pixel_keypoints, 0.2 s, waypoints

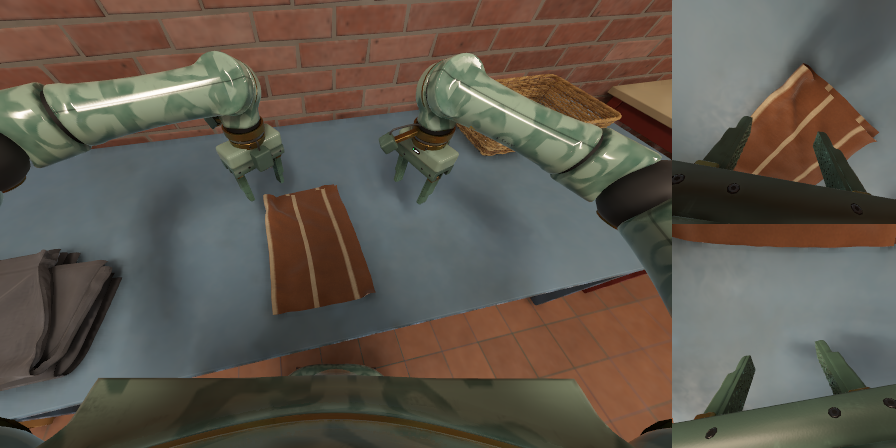R 168 -84 507, 0 57 82, -50 -71 49, 69. L -161 -87 508, 0 57 82, 72 -57 40, 70. Base. Head 0 56. Camera 499, 0 -56 -83

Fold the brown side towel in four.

R591374500 B519484554
